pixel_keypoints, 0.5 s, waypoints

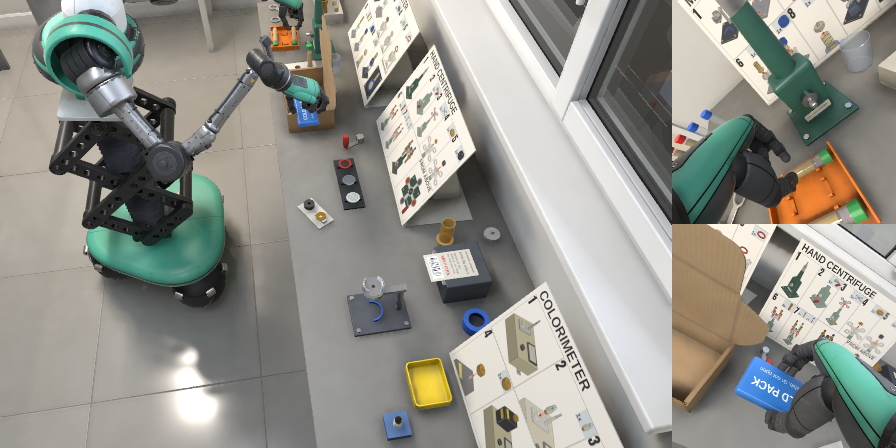R -81 -314 1513, -2 48 88, 99 -13 9, 51, tips 15 14 124, 24 80 125, 6 80 126, -10 43 56, -22 41 51. L -151 -700 1980, 2 62 78, -100 9 -4, 7, tips 15 -30 123, 16 -60 125, 7 -45 63, -10 -43 56, -22 -42 51. Base. Camera 1933, -1 -62 -78

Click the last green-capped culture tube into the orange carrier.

R468279500459327501479324500t501518498i500491499m500491498r500500500l501499501 L439151474441203467452200469t500505501i499493501m500501508r500502507l500502507 B500500500
